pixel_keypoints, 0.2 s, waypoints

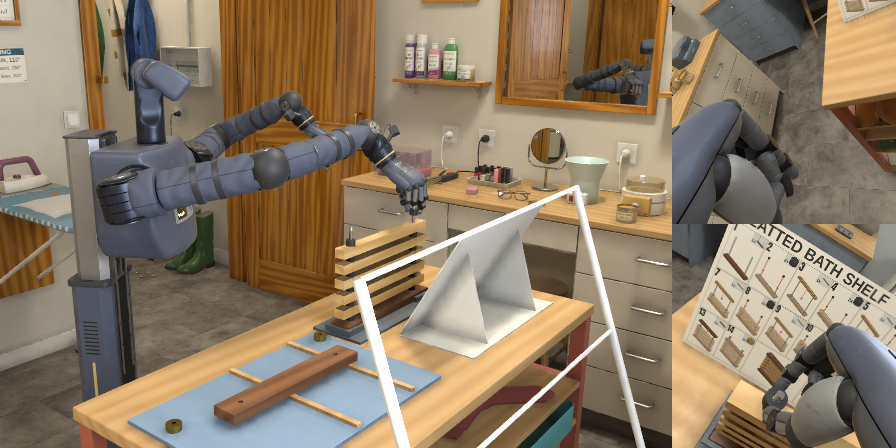R 197 -40 1834, 13 88 45, 83 15 -53, 8, tips 16 29 124, 16 61 126, 7 45 65, -10 43 57, -21 42 52. L -31 -171 2209, 3 97 25, -99 -2 17, 0, tips 21 -44 80, 17 -47 124, 6 -44 74, -10 -40 66, -22 -39 60. Base. Camera 687, 0 -97 -26

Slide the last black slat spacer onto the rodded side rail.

R572421502572484501579486504t500505498i501494498m500500500r500500500l500500500 L488356500t500500500i499499500m500501501r500500500l500500500 B500500500
